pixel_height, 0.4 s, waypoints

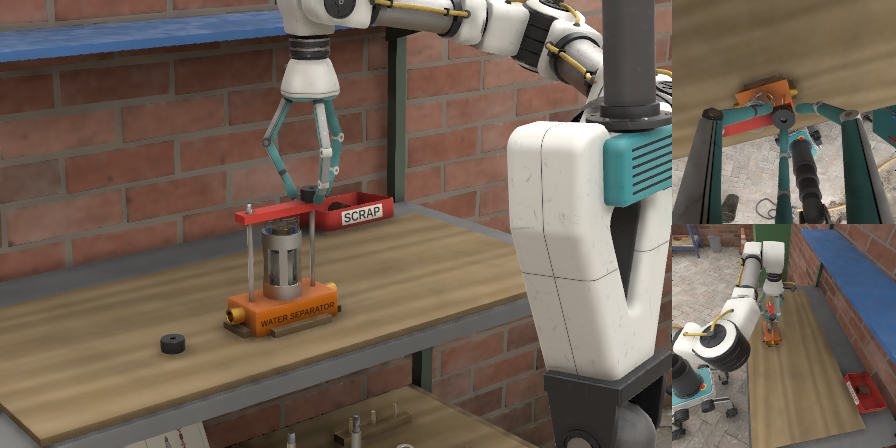R -39 435 1625, 0 100 0, 99 0 -15, 40, tips 0 -27 199, 23 13 200, -23 13 200. Base. Camera 637, 0 29 96, 100 1 0

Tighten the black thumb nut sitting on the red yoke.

R310191203500466500486t500508500i494496500m507496500 B500500500
